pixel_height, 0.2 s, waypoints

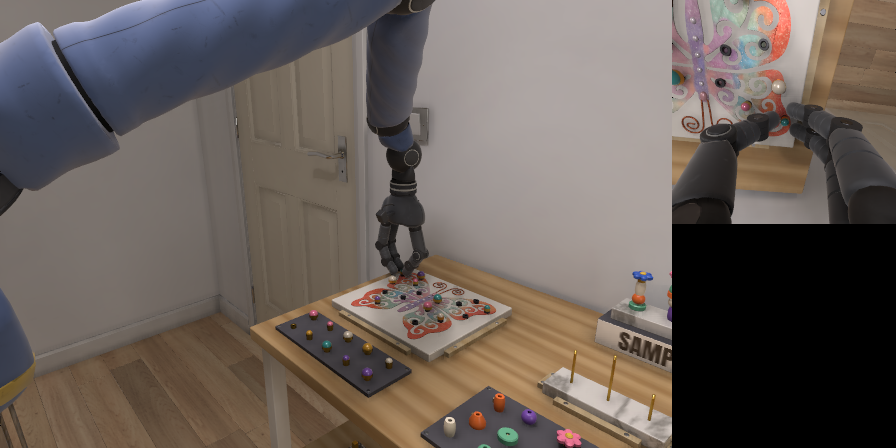R 138 465 1059, -1 100 0, -67 -1 75, 10, tips 0 -17 176, 15 12 177, -15 19 178. Camera 512, -1 32 95, 100 4 0

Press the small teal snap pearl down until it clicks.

R400265047500500500502t500500500i500504500m500498499
